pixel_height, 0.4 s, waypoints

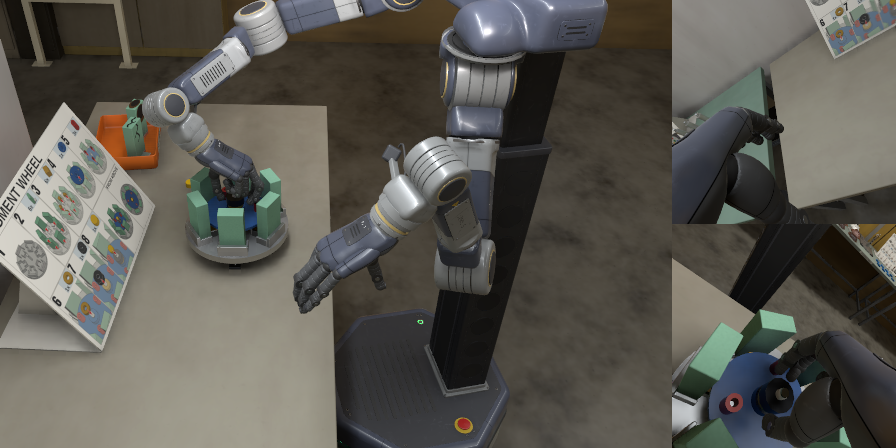R -174 861 1107, 0 100 0, 100 0 -4, 44, tips 15 17 125, 24 76 126, 6 77 126, -10 40 65, -22 39 59. L 33 713 703, 0 100 0, 98 0 22, 96, tips 15 12 123, 21 -106 124, 4 -106 125, -13 -107 122, -28 -104 102. Base. Camera 987, 2 64 77, 100 -4 0

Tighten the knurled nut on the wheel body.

R235194126500429500501t500500500i500501500m500500500r500500500l500500500 L341288274 B500500500
